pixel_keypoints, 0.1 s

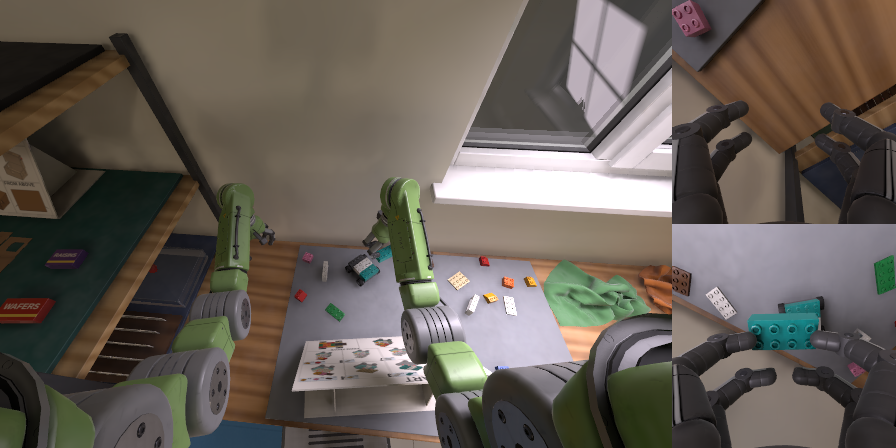R 148 76 811, -2 58 81, -88 37 -29, 47, tips 18 -32 132, 18 31 131, -18 15 126, -18 -15 126. L -274 79 879, -3 59 81, -71 56 -43, 70, tips 19 43 145, 18 -43 145, -18 -42 145, -18 42 145. Base. Camera 875, 0 -61 -79

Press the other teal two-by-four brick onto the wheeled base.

R536507564536531556525541559t500508497i500488495m500500500r500500500 L412503500408545497432520503t500500500i500500500m500501500r500500500 B500500500
